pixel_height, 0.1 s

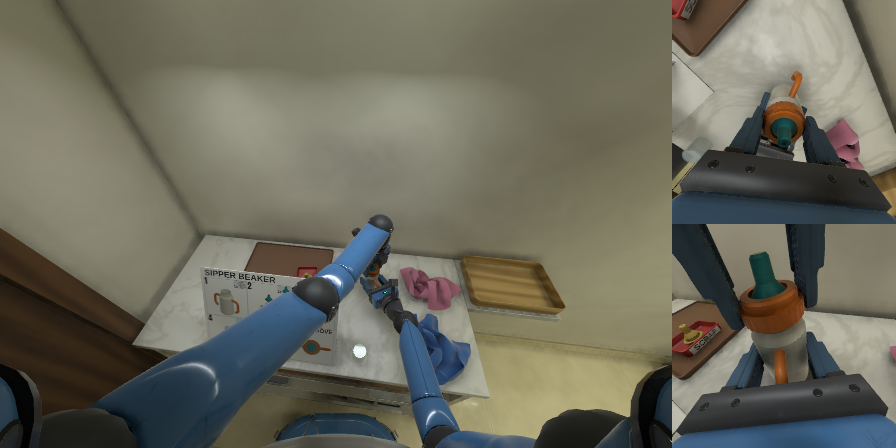R 133 807 482, -38 29 88, 92 1 39, 57. L 132 739 483, 0 100 0, 82 0 57, 55. Base. Camera 858, 0 72 69, 100 0 0

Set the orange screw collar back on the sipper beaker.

R369277051500500500491 L371267119500500500513 B500500500
